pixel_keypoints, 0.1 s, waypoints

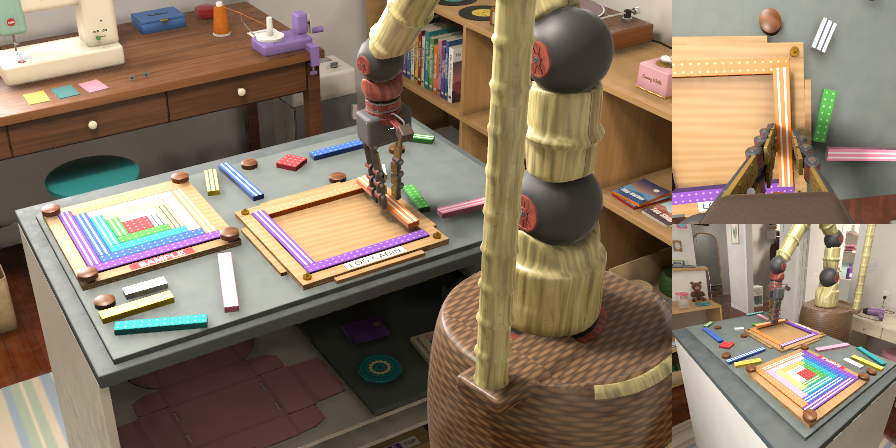R 99 -61 1815, 7 83 56, 88 -32 36, 24. Base. Camera 920, -3 -87 -50

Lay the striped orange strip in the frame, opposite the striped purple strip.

R548369500542455501560447499 B500500500
